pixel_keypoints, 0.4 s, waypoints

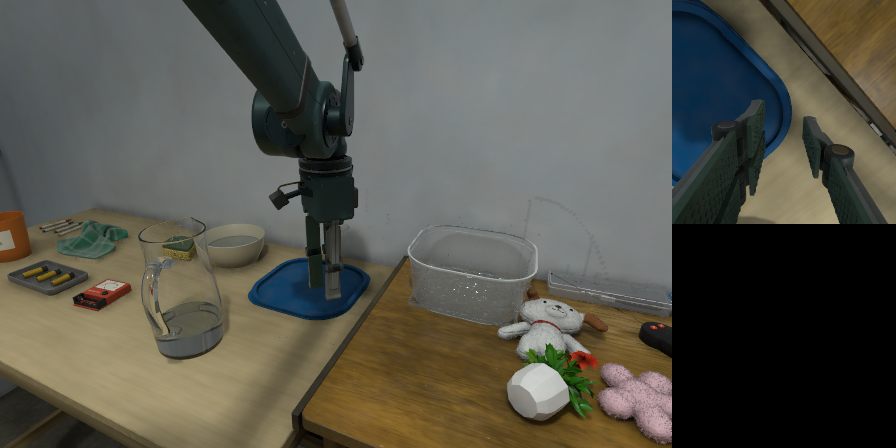R -14 106 724, 2 93 36, 33 34 -88, 40. Camera 1297, -1 -93 -36

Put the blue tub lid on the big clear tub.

R490512511
